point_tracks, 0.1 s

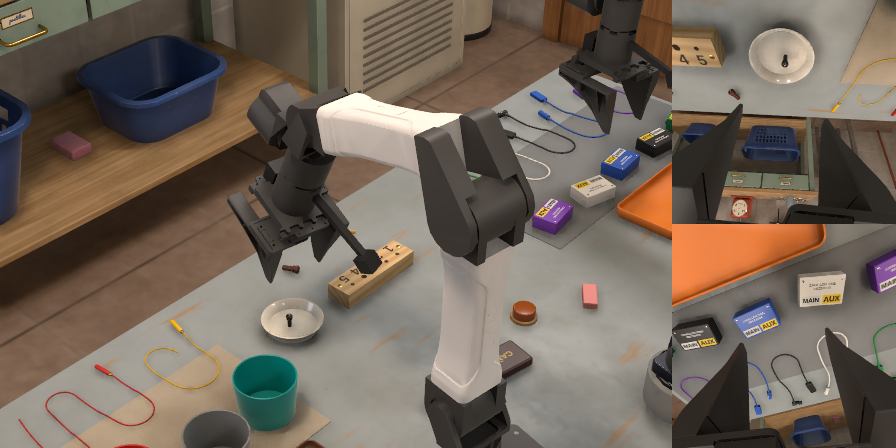R 448 -163 1748, -4 81 58, -78 34 -53, 75. L -53 53 1453, -27 57 77, -79 33 -52, 75. Camera 1003, -1 -82 -58
0: (637.8, 49.0, 1.678)
1: (641.7, 109.8, 1.773)
2: (602.5, 127.2, 1.723)
10: (317.7, 209.5, 1.360)
11: (264.0, 276.4, 1.428)
12: (323.3, 251.0, 1.477)

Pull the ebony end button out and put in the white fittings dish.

done
